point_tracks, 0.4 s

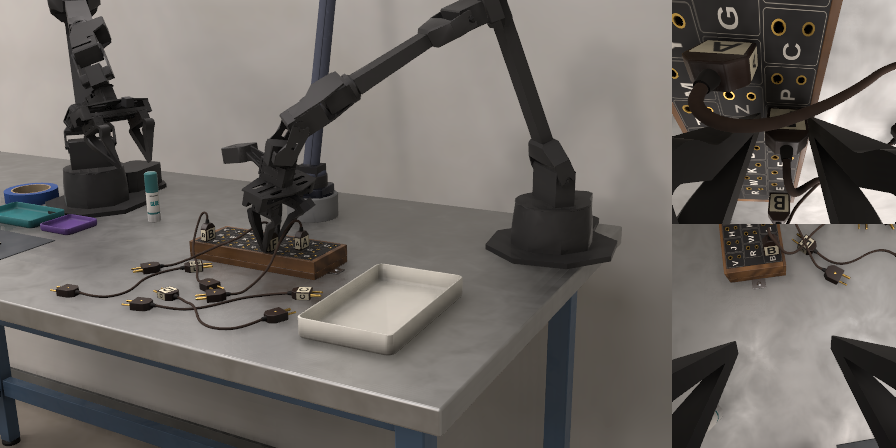R -357 -113 1540, 39 92 -6, -60 21 -77, 66. L -107 28 1419, -22 88 41, -52 25 -82, 32. Camera 1316, -3 -96 -28
0: (104.9, 95.7, 1.547)
1: (149.3, 154.7, 1.573)
2: (111.0, 162.0, 1.507)
10: (283.4, 172.6, 1.369)
11: (258.8, 244.5, 1.397)
12: (277.7, 236.0, 1.440)

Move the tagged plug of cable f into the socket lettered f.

0: (105.0, 95.7, 1.547)
1: (149.4, 154.7, 1.573)
2: (111.0, 161.9, 1.506)
10: (283.0, 172.2, 1.369)
11: (260.9, 243.2, 1.402)
12: (275.1, 236.9, 1.434)
